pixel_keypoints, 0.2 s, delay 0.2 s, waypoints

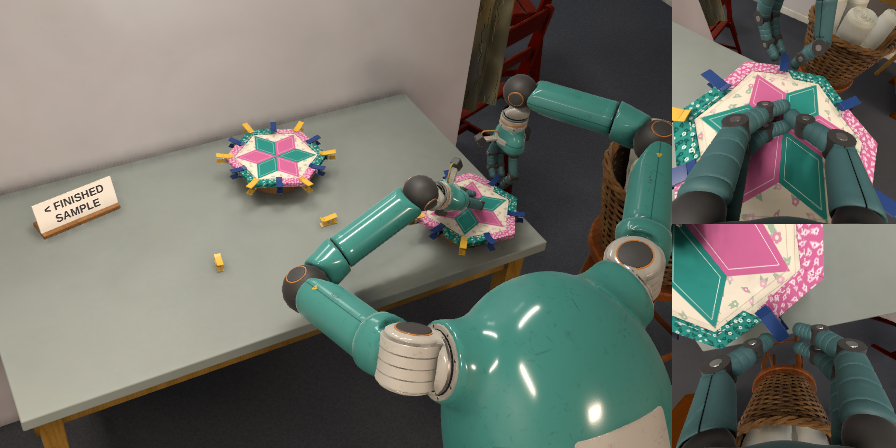R 378 -107 2107, -6 74 67, -29 -65 70, 20, tips 0 -20 145, 12 18 146, -12 18 146. L 295 -55 2023, 54 3 84, 78 35 -52, 0, tips 0 8 144, 12 -2 146, -12 1 141. Base. Camera 2182, 5 -74 -67

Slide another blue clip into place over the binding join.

R671368498666440497657421499t500499500i500500500m500500500 L608463505636472504626465506t500499500i500500500m500492505 B501500500
